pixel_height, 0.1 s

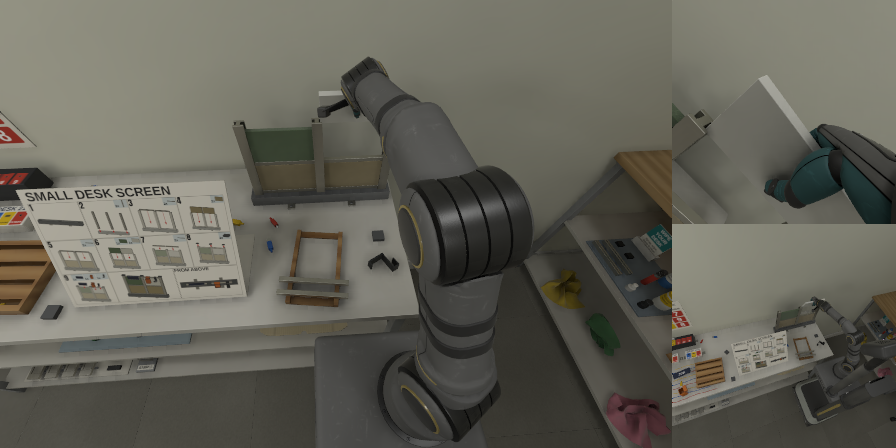R 49 379 611, 10 94 33, -4 -33 94, 8, tips 13 28 104, 19 49 106, 3 50 105. Base. Camera 694, 0 81 59, 100 0 0

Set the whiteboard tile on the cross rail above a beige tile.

R355107314482500499492t501509497i499494498m500498499 B500500500
